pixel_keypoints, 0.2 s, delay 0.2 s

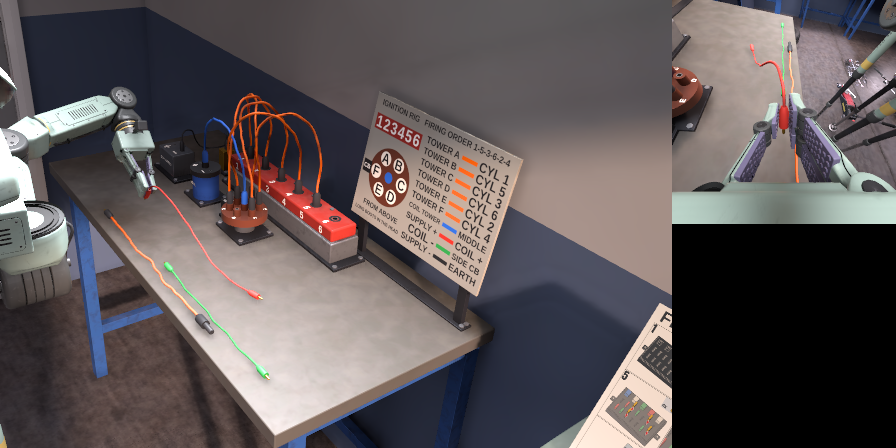R -449 -90 1642, 38 85 -37, -79 9 -61, 11. Base. Camera 909, 7 -87 -50

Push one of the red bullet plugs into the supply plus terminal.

R264377517299412517292417521 B500500500
